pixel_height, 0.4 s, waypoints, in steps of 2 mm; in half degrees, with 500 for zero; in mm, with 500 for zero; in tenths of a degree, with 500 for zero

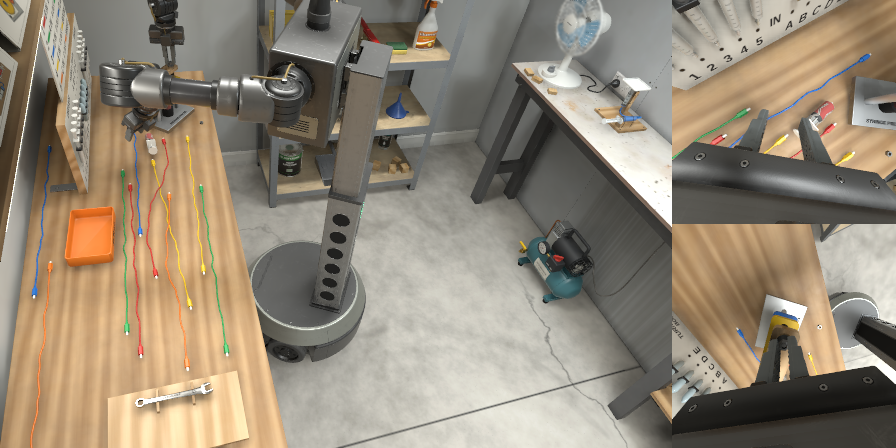R -479 984 1653, 0 100 0, 99 0 12, 12. L -535 1076 1340, -41 88 22, 47 0 88, 43. Base. Camera 2050, 9 73 68, 99 -12 0

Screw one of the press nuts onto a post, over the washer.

R169059533500531500495 L134132487 B500500500
